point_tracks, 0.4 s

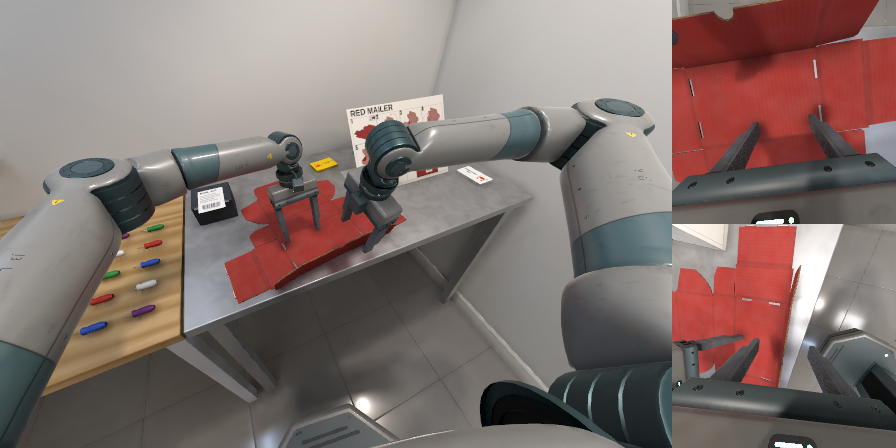R 52 20 585, -14 53 83, 51 76 -40, 90. L -103 23 714, 9 81 59, -85 37 -38, 91. Base. Camera 531, 0 -72 -70
0: (367.8, 202.2, 0.485)
1: (344.2, 214.9, 0.607)
2: (368.1, 248.6, 0.563)
10: (294.0, 196.7, 0.644)
11: (284.9, 237.7, 0.693)
12: (317.2, 223.8, 0.735)
base: (0.000, 0.000, 0.000)

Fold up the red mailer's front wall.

0: (366.9, 208.4, 0.502)
1: (344.7, 220.1, 0.622)
2: (365.5, 250.4, 0.584)
10: (294.4, 200.2, 0.652)
11: (285.4, 240.5, 0.701)
12: (317.5, 226.7, 0.743)
base: (0.000, 0.000, 0.001)
